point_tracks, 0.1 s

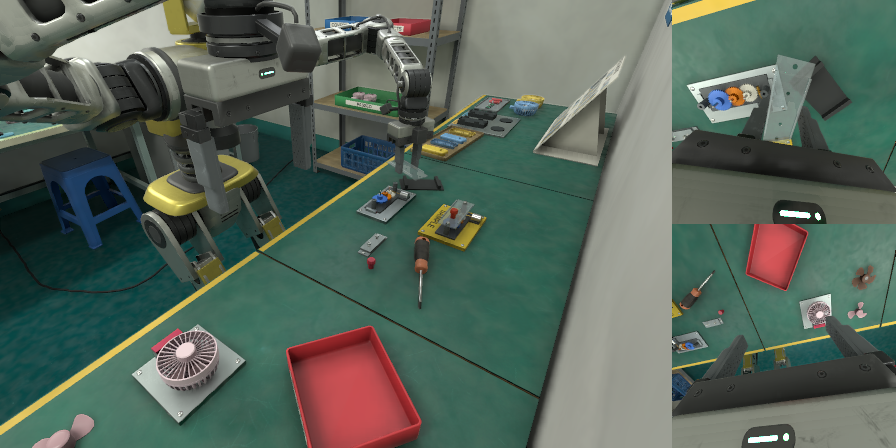R -77 -51 380, 1 83 56, -61 45 -65, 110. L 187 -153 938, 2 82 57, 88 -28 39, 41. Base. Camera 485, -1 -83 -56
0: (245.3, 52.4, 0.312)
1: (303.4, 155.4, 0.422)
2: (212.0, 200.3, 0.338)
10: (410.7, 120.2, 0.870)
11: (415.0, 162.7, 0.949)
12: (396.6, 167.7, 0.926)
base: (0.000, 0.000, 0.000)

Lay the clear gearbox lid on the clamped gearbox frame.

0: (245.3, 52.3, 0.312)
1: (303.4, 155.3, 0.422)
2: (212.0, 200.3, 0.338)
10: (404.1, 122.7, 0.855)
11: (403.4, 167.8, 0.924)
12: (395.8, 168.4, 0.922)
